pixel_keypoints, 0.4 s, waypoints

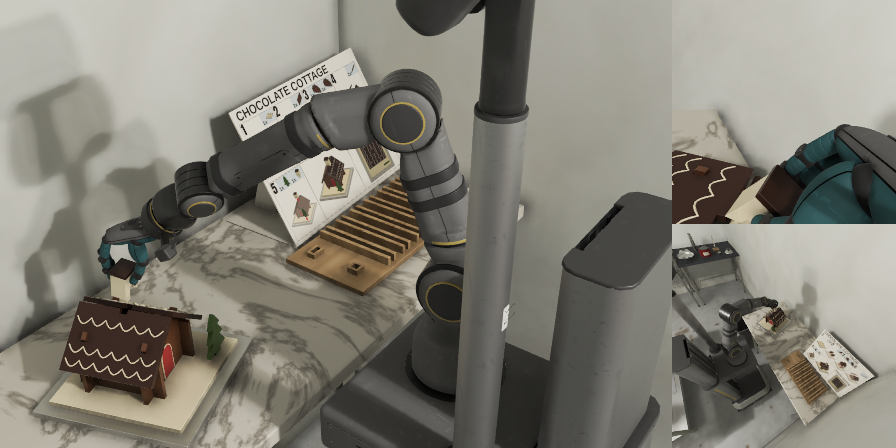R -324 77 1274, -16 80 58, -94 -30 15, 22, tips 14 22 104, 18 57 106, 4 57 105. Base. Camera 946, -3 -85 -53

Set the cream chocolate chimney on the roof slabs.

R290481500296580501280571499t500508498i500495499m500497499 B500500500
